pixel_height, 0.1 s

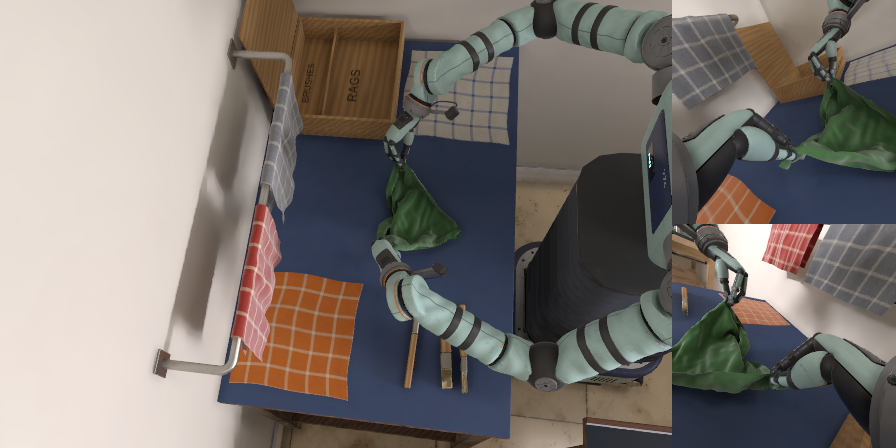R 33 1270 678, 3 90 -43, -89 -17 -42, 0, tips 14 35 105, 19 42 106, 3 38 105. L 0 1267 460, 10 92 38, 63 24 -74, 0, tips 12 -37 105, 18 -43 106, 2 -39 106. Base. Camera 1364, -8 92 38, 100 9 0

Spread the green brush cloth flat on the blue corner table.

R399157098498503499500t501520492i497487494m501495497 L387253100502490495500t502480492i498516493m502507496 B500500500
